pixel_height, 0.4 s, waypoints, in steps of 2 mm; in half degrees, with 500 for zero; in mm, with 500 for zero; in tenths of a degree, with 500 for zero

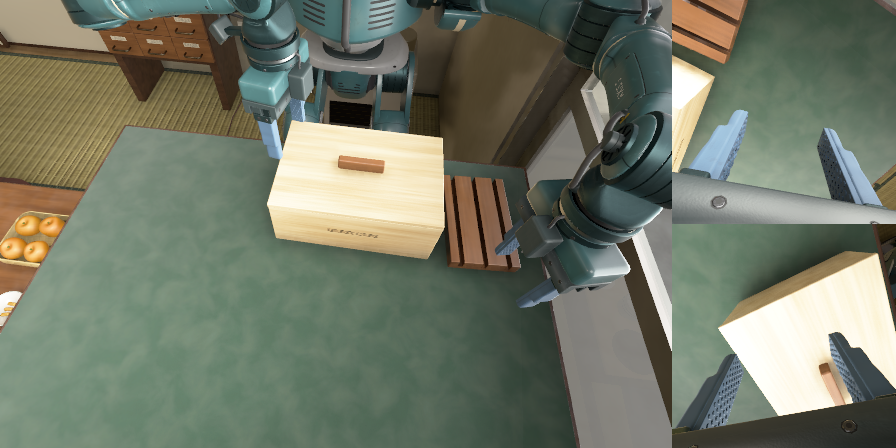R -67 397 407, 4 100 -3, 35 1 94, 74. L 238 416 184, -10 100 -2, 14 -1 -99, 61. Base. Camera 1342, 2 85 52, 100 -2 0

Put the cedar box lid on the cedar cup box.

R239123480499515497507 L516272463 B500500500
